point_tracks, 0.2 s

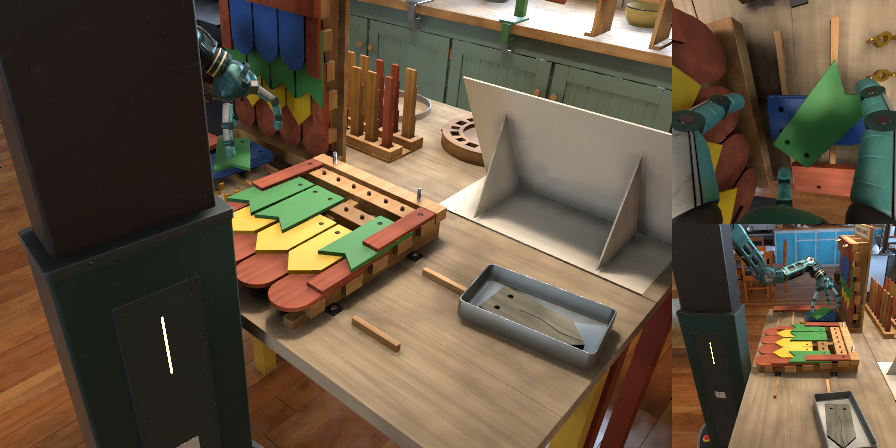R -188 -204 1358, 25 81 53, -96 28 2, 146, tips 0 -60 152, 80 46 149, -79 45 149. Base. Camera 633, 1 -85 -53
0: (231.9, 80.5, 1.295)
1: (286.0, 120.3, 1.356)
2: (214.7, 141.7, 1.360)
3: (0.000, -0.060, 0.152)
4: (0.080, 0.046, 0.149)
5: (-0.079, 0.045, 0.149)
base: (0.000, 0.000, 0.000)

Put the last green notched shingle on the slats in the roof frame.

0: (231.6, 81.7, 1.298)
1: (285.5, 121.3, 1.360)
2: (214.6, 142.5, 1.363)
3: (0.000, -0.059, 0.152)
4: (0.080, 0.047, 0.149)
